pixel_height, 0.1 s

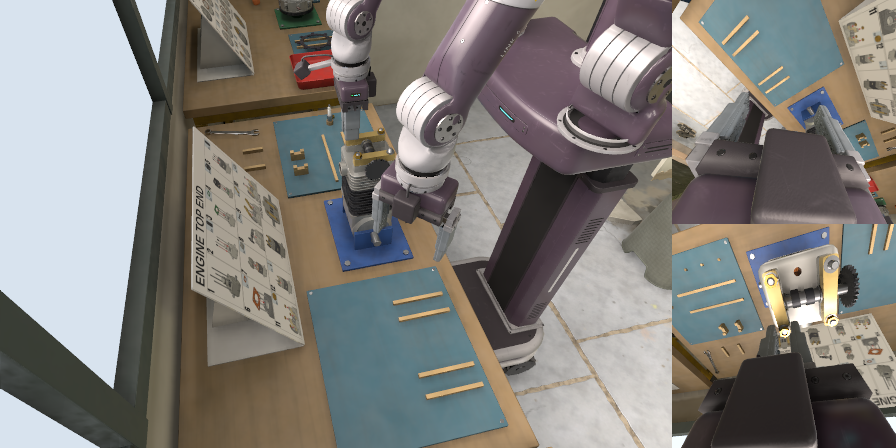R 18 514 710, 0 100 0, 17 0 -99, 20. L 104 505 419, 0 100 0, -83 0 56, 94. Base. Camera 787, -2 75 66, 100 2 0

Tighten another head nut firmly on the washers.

R349129272500501500493 L409235282 B500500500
